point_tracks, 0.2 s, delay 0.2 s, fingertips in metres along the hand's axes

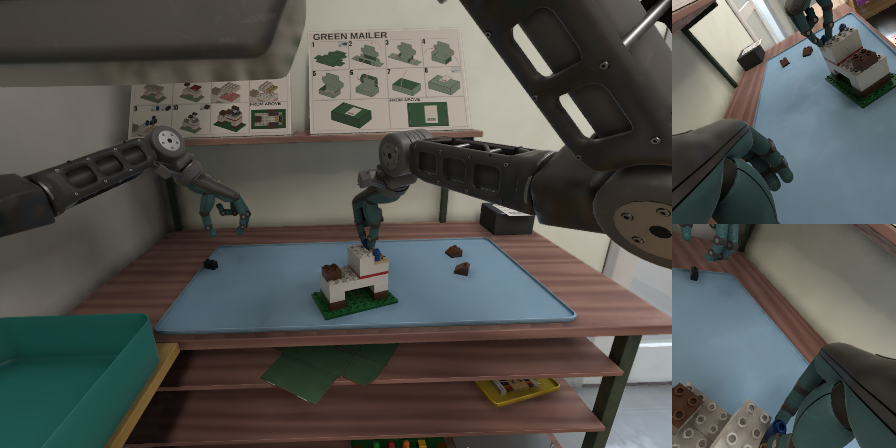R 65 34 712, 2 94 35, -43 -31 85, 3, tips 14 33 124, 16 57 125, 7 45 63, -10 43 56. L -256 15 789, 3 94 33, -93 14 -33, 43, tips 15 -18 124, 24 -76 125, 7 -76 125, -10 -40 66. Base. Camera 399, -3 -94 -34
0: (366.3, 183.6, 0.670)
1: (368.8, 241.2, 0.702)
2: (363.1, 237.4, 0.722)
3 thumb: (0.014, 0.033, 0.124)
4 index: (0.016, 0.057, 0.125)
5 middle: (0.007, 0.045, 0.063)
6 ring: (-0.010, 0.043, 0.056)
10: (218.3, 178.5, 0.749)
11: (211.3, 231.3, 0.779)
12: (239.4, 227.2, 0.800)
13 thumb: (0.015, -0.018, 0.124)
14 index: (0.024, -0.076, 0.125)
15 middle: (0.007, -0.076, 0.125)
16 ring: (-0.010, -0.040, 0.066)
base: (0.000, 0.000, 0.000)

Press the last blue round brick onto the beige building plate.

0: (365.6, 185.5, 0.673)
1: (367.9, 242.6, 0.705)
2: (363.0, 239.4, 0.722)
3 thumb: (0.019, 0.050, 0.118)
4 index: (0.019, 0.041, 0.119)
6 ring: (-0.010, 0.043, 0.057)
10: (217.9, 178.5, 0.749)
11: (210.9, 231.2, 0.778)
12: (239.0, 227.2, 0.799)
14 index: (0.023, -0.076, 0.125)
